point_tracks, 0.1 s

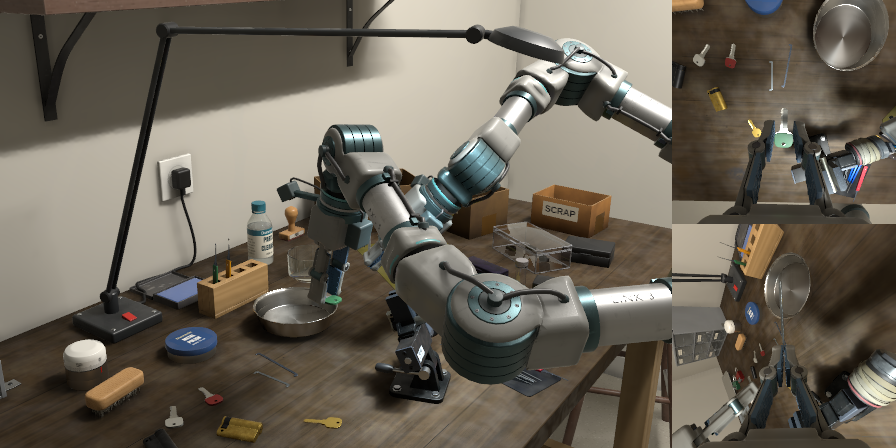R 61 55 1195, -68 65 33, 73 57 38, 1. L -15 93 1085, -17 87 46, 61 -27 74, 23. Base. Camera 1471, -1 -94 -33
0: (427.9, 208.4, 1.155)
1: (368.7, 253.7, 1.191)
2: (378.1, 261.0, 1.199)
10: (338.7, 214.6, 1.031)
11: (333.6, 282.3, 1.101)
12: (315.0, 292.2, 1.069)
base: (0.000, 0.000, 0.000)

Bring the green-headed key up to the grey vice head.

0: (391.7, 210.7, 1.188)
1: (338.0, 259.0, 1.221)
2: (347.3, 266.3, 1.225)
10: (343.5, 212.1, 1.013)
11: (332.3, 282.6, 1.079)
12: (321.2, 292.8, 1.046)
